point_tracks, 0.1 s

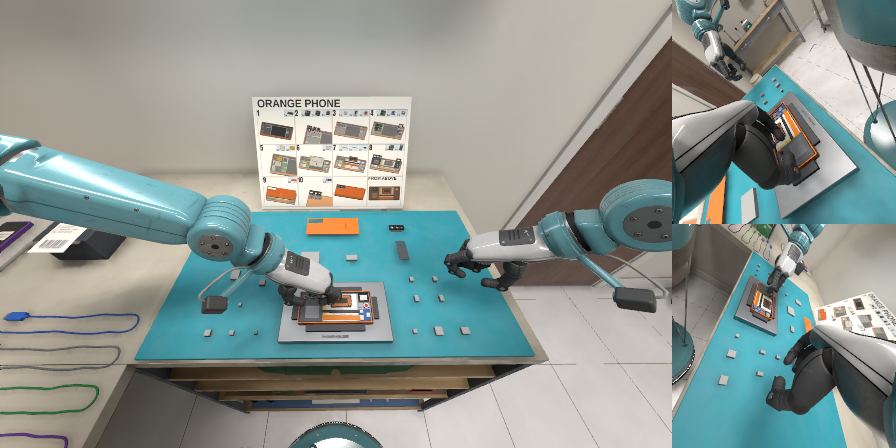R 244 102 417, 0 69 72, -91 -30 29, 13, tips 18 27 106, 17 67 108, 6 43 74. L -46 151 437, 0 70 72, -100 1 -1, 11, tips 17 -29 107, 17 -67 110, 6 -43 74. Base. Head 0 46. Camera 467, 0 -70 -72
0: (505.3, 236.2, 0.331)
1: (479.7, 283.0, 0.412)
2: (460.1, 276.2, 0.422)
3: (0.018, 0.027, 0.106)
4: (0.017, 0.067, 0.108)
5: (0.006, 0.043, 0.074)
10: (304.6, 266.9, 0.351)
11: (302.6, 302.6, 0.437)
12: (319.1, 302.3, 0.437)
13: (0.017, -0.029, 0.107)
14: (0.017, -0.067, 0.110)
15: (0.006, -0.043, 0.074)
base: (0.000, 0.000, 0.000)
head: (0.000, 0.800)

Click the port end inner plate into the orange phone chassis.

0: (505.1, 236.2, 0.331)
1: (479.7, 283.1, 0.412)
2: (459.9, 276.2, 0.422)
10: (304.5, 266.7, 0.351)
11: (303.4, 302.5, 0.437)
12: (318.1, 302.2, 0.437)
13: (0.017, -0.031, 0.106)
14: (0.018, -0.064, 0.108)
15: (0.006, -0.043, 0.075)
